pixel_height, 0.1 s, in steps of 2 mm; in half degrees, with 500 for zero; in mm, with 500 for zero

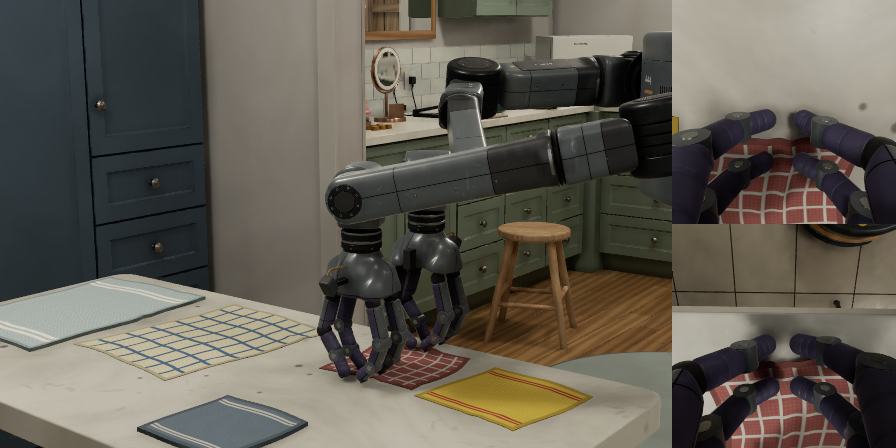R 139 494 1582, 0 100 0, 79 0 -61, 11, tips 22 -16 175, 22 15 175, -22 15 175, -22 -14 175. L 32 494 1447, 0 100 0, -79 0 62, 15, tips 22 17 176, 22 -17 176, -22 -19 175, -22 18 176. Camera 1256, 0 19 98, 100 1 0

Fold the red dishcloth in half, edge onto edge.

R425339378500500500503t500499502i500502501m500502501r500497500 L361367378500500500495t500499500i500501499m500501500r500498500
